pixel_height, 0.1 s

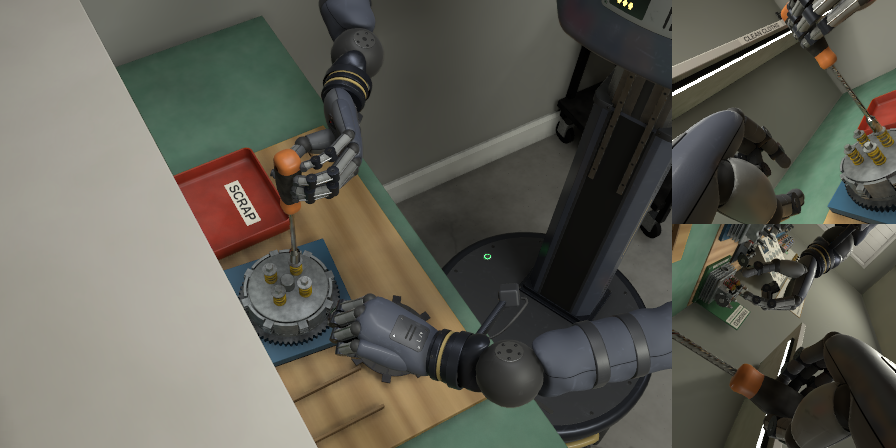R -58 834 642, -78 3 -63, 63 1 -78, 26, tips 15 27 124, 20 67 125, 4 68 125, -13 69 121, -28 66 109. L 13 936 485, -56 79 26, 72 62 -33, 13, tips 15 -27 124, 15 -66 125, 7 -43 74, -10 -40 66, -21 -39 60. Base. Camera 1117, 0 82 57, 100 0 0

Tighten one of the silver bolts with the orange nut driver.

R291181283500517500485t506542480i500477492m500489497r501493498l500501500 L347329181500500500501t500500500i500500500m500500500r500500500l500500500 B500500500
